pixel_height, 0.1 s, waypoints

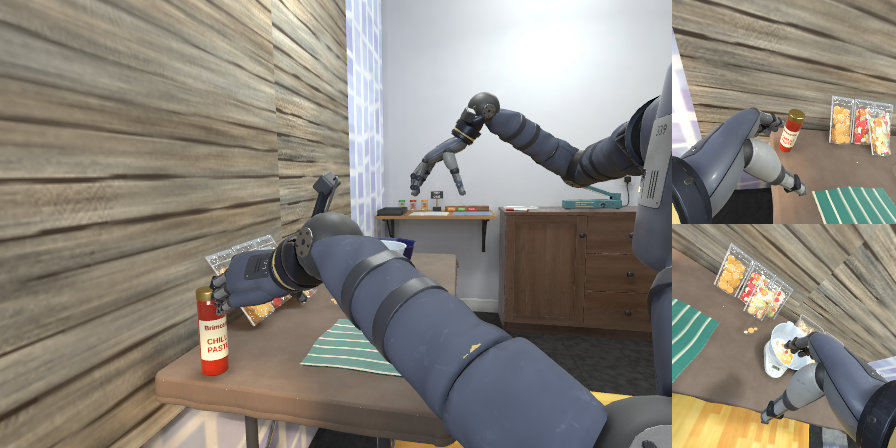R 255 44 1026, 0 100 0, -90 0 45, 96, tips 15 -12 123, 21 106 124, 4 106 125, -13 107 122, -28 104 102. L -111 168 595, -1 62 79, 99 13 -8, 94, tips 15 8 124, 21 -101 126, 4 -101 126, -12 -102 122, -28 -101 104. Camera 337, 0 12 99, 100 3 0

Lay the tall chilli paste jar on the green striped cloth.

R437190293 L239306148525491497499t500500500i500500500m500500500l500500500
